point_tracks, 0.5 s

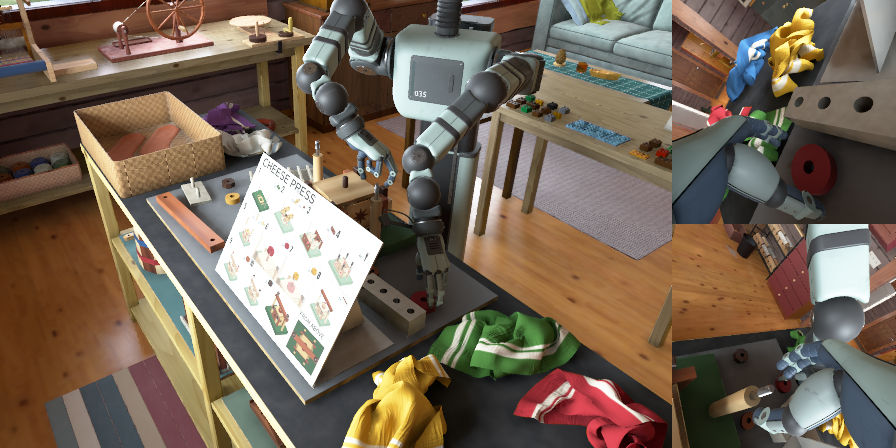R 89 -104 1240, 4 83 56, 87 25 -43, 48, tips 12 10 104, 20 70 105, 5 70 104, -8 35 51. L 191 137 1167, 1 84 55, -20 -54 82, 77, tips 12 5 105, 20 -84 105, 5 -84 105, -8 -34 56. Base. Camera 1633, 0 -84 -55
0: (374.5, 127.5, 1.173)
1: (361.3, 173.8, 1.255)
2: (388.6, 180.1, 1.226)
3: (0.012, 0.010, 0.104)
4: (0.020, 0.070, 0.105)
5: (0.005, 0.070, 0.104)
6: (-0.008, 0.035, 0.051)
10: (430.4, 241.3, 1.101)
11: (418.1, 273.8, 1.206)
12: (433.5, 302.8, 1.127)
13: (0.012, 0.005, 0.105)
14: (0.020, -0.084, 0.105)
15: (0.005, -0.084, 0.105)
16: (-0.008, -0.034, 0.056)
base: (0.000, 0.000, 0.000)

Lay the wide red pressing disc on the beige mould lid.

0: (346.0, 109.9, 1.191)
1: (332.4, 155.3, 1.277)
2: (361.5, 164.3, 1.236)
3: (0.012, 0.003, 0.104)
4: (0.020, 0.076, 0.106)
5: (0.005, 0.076, 0.106)
6: (-0.008, 0.034, 0.055)
10: (430.8, 241.6, 1.101)
11: (418.5, 274.2, 1.206)
12: (433.8, 303.0, 1.127)
13: (0.012, 0.005, 0.104)
15: (0.005, -0.083, 0.105)
16: (-0.008, -0.033, 0.055)
